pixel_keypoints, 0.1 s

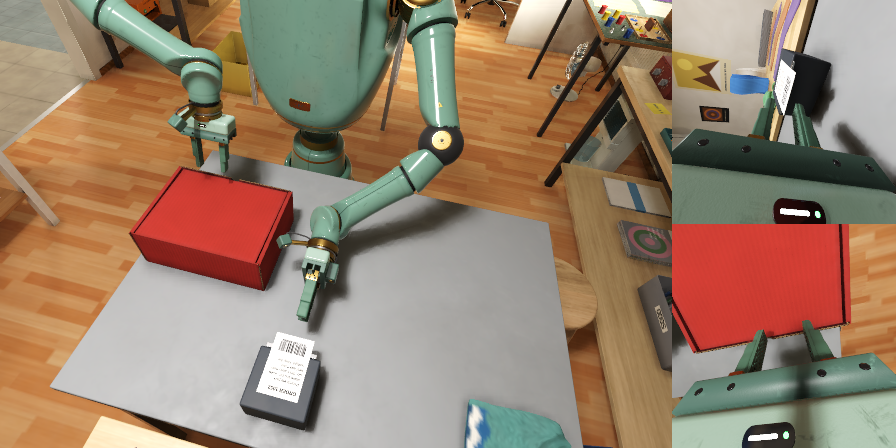R -292 -142 869, -12 76 63, -97 -22 9, 50. L -64 178 736, -25 87 -44, -2 45 89, 26. Base. Camera 784, 6 -62 -79

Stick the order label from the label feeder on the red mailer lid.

L481559499466644494464637501 B500500500
